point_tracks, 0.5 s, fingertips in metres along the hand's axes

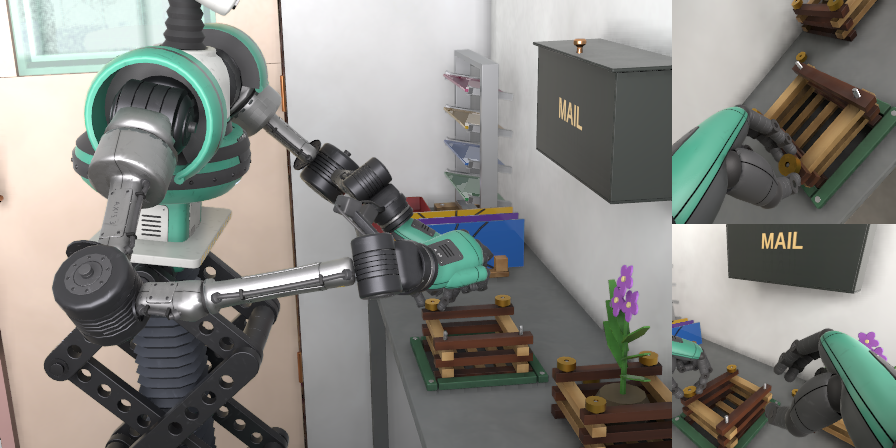R 156 73 1202, 15 47 87, 84 -52 13, 32, tips 15 23 125, 24 71 126, 6 70 125, -10 40 66, -22 39 59. L 157 124 1460, 5 95 30, -97 -3 24, 19, tips 15 -30 124, 24 -64 126, 6 -64 125, -10 -40 63, -21 -39 57. Base. Camera 641, -4 -96 -29
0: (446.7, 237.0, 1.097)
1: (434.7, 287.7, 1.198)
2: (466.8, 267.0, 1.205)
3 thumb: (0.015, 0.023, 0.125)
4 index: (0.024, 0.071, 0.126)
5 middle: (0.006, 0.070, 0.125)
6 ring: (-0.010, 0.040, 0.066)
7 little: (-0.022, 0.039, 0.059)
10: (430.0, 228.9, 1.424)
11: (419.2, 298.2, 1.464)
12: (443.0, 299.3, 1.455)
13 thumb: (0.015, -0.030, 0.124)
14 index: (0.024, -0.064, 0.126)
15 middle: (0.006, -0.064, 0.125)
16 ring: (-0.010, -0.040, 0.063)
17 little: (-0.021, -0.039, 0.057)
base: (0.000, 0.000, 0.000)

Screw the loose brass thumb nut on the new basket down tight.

0: (446.8, 236.7, 1.098)
1: (434.7, 287.5, 1.199)
2: (466.9, 266.7, 1.206)
6 ring: (-0.010, 0.040, 0.065)
7 little: (-0.021, 0.039, 0.059)
10: (430.1, 228.9, 1.425)
11: (428.2, 296.1, 1.472)
12: (433.5, 301.2, 1.451)
13 thumb: (0.016, -0.040, 0.122)
14 index: (0.023, -0.057, 0.124)
15 middle: (0.006, -0.059, 0.123)
16 ring: (-0.010, -0.041, 0.058)
17 little: (-0.021, -0.040, 0.054)
